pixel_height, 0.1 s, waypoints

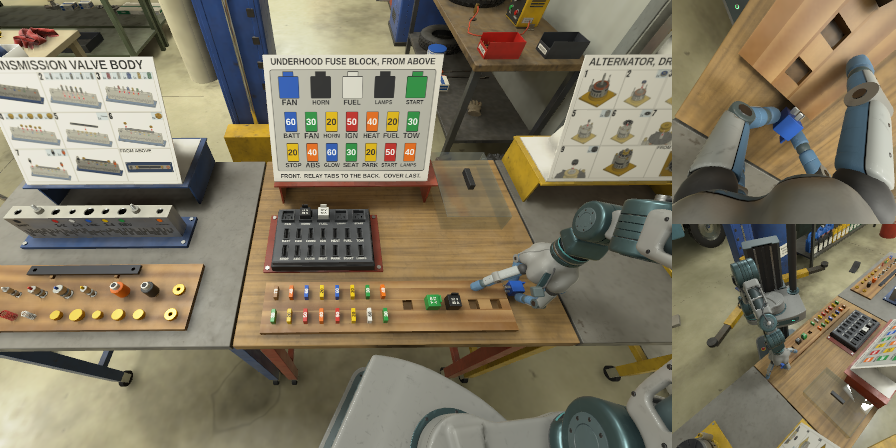R 438 651 277, -6 100 0, 1 0 100, 24, tips 0 -20 158, 105 0 152, 0 23 158, -104 0 152. Base. Head 29 54. Camera 679, 0 81 58, 100 0 0

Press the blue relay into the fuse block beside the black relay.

R518286032500500500485t500506497i501500500m500490496r500500499 B500500500
